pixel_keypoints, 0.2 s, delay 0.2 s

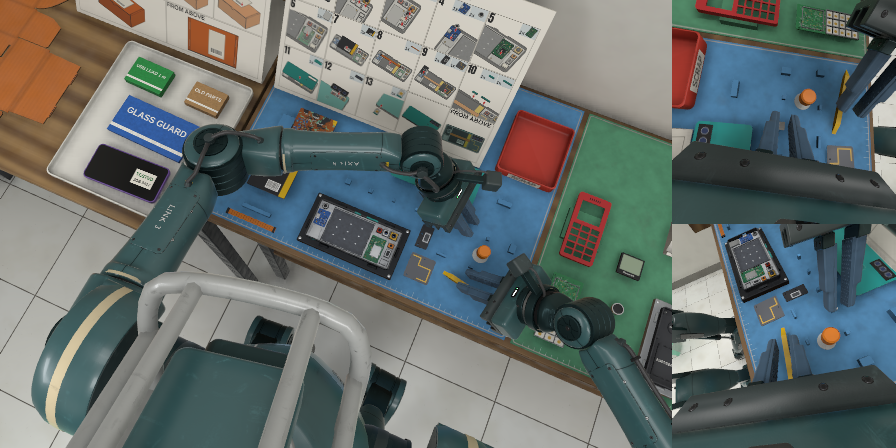R 223 97 921, -55 -18 82, 58 -78 22, 17. L 230 1 953, 50 51 70, -50 83 -24, 14. Base. Camera 949, -1 -29 -96

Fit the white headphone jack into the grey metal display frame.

R691617500 L602448508625514509633489509 B500500500
